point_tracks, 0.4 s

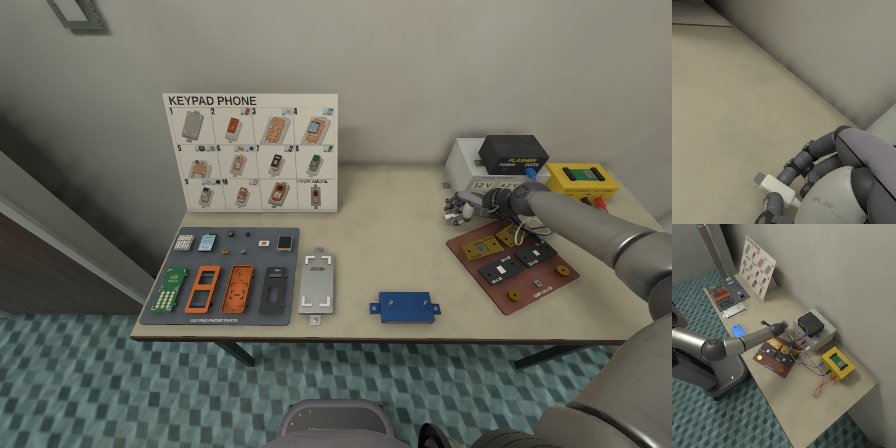R 299 -16 714, -33 63 71, -19 -78 60, 3, tips 15 28 90, 15 48 92, 5 37 53, -8 35 48. Base. Camera 586, 0 -61 -79
0: (480.2, 184.1, 0.630)
1: (449.8, 220.3, 0.708)
2: (446.0, 213.8, 0.721)
3: (0.015, 0.028, 0.090)
4: (0.015, 0.048, 0.092)
5: (0.005, 0.037, 0.053)
6: (-0.008, 0.035, 0.048)
base: (0.000, 0.000, 0.000)

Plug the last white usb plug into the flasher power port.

0: (521.6, 172.4, 0.552)
1: (477.6, 209.1, 0.639)
2: (476.2, 202.8, 0.651)
3: (0.017, 0.045, 0.080)
4: (0.019, 0.031, 0.080)
5: (0.005, 0.038, 0.053)
6: (-0.008, 0.036, 0.047)
